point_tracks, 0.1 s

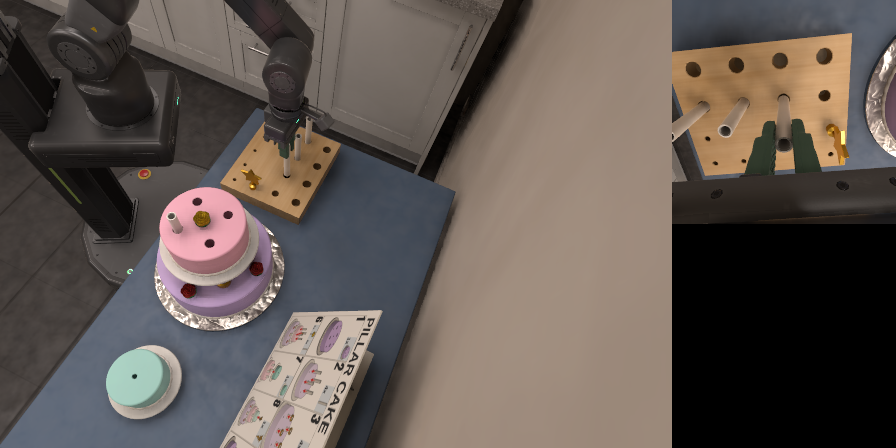R -110 -169 907, -11 47 88, -41 78 -47, 14. Base. Camera 869, 11 -47 -88
0: (286.0, 110.1, 0.802)
1: (289.4, 142.8, 0.915)
2: (282.3, 153.4, 0.899)
base: (0.000, 0.000, 0.000)

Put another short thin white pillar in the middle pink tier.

0: (284.5, 92.2, 0.753)
1: (287.5, 130.0, 0.865)
2: (281.3, 139.1, 0.852)
